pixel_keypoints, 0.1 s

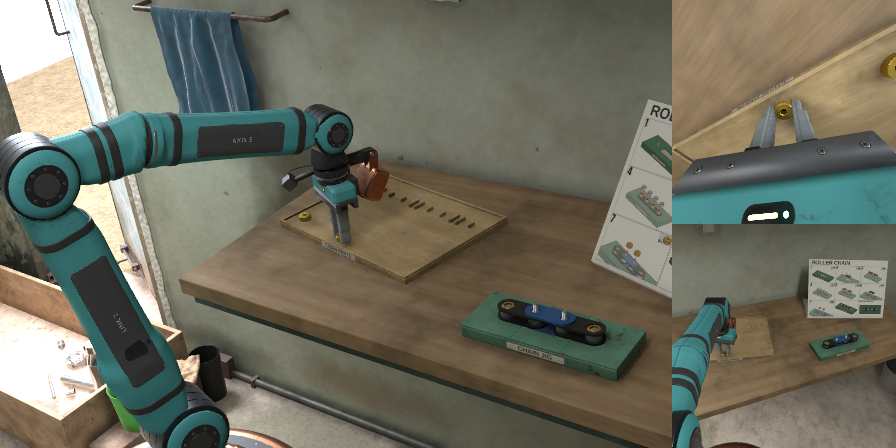R 11 19 1951, 14 88 46, -40 -37 84, 23. Camera 1809, -14 -87 -46

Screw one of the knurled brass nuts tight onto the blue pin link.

R496427498506511503502505493
